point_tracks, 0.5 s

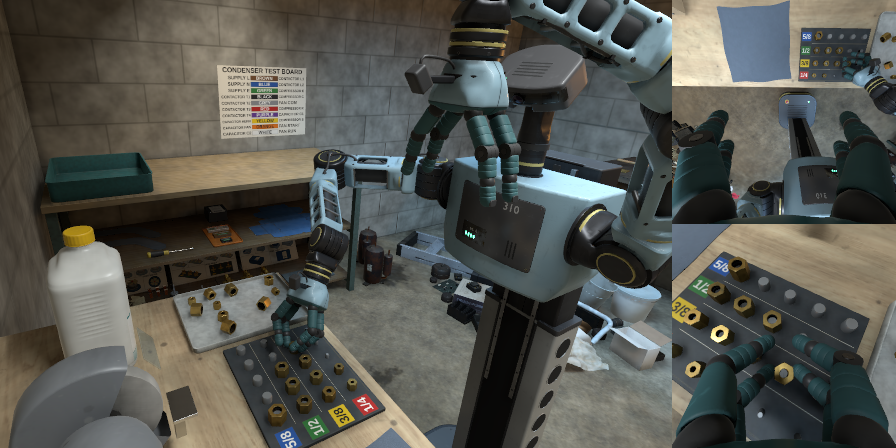R -91 241 817, -34 91 -24, -88 -22 42, 17, tips 19 -17 131, 19 16 131, -19 17 131, -19 -17 131. L 146 -58 493, -5 92 38, -52 -35 78, 112, tips 19 66 131, 19 -66 131, -19 -66 131, -19 66 131. Base. Camera 581, 5 -92 -38
0: (311.0, 285.9, 0.845)
1: (297.8, 345.1, 0.809)
2: (282.6, 338.8, 0.825)
3: (0.019, -0.017, 0.131)
4: (0.019, 0.016, 0.131)
5: (-0.019, 0.017, 0.131)
6: (-0.019, -0.017, 0.131)
10: (471.2, 71.5, 0.447)
11: (417.5, 163.3, 0.545)
12: (498.6, 191.6, 0.442)
13: (0.019, 0.066, 0.131)
14: (0.019, -0.066, 0.131)
15: (-0.019, -0.066, 0.131)
16: (-0.019, 0.066, 0.131)
base: (0.000, 0.000, 0.000)

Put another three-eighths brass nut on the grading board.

0: (311.1, 283.0, 0.843)
1: (301.6, 343.9, 0.803)
2: (278.8, 334.4, 0.827)
3: (0.019, -0.026, 0.131)
4: (0.019, 0.026, 0.131)
5: (-0.019, 0.023, 0.129)
6: (-0.019, -0.022, 0.129)
10: (471.0, 71.6, 0.447)
11: (417.4, 163.4, 0.545)
12: (498.5, 191.7, 0.442)
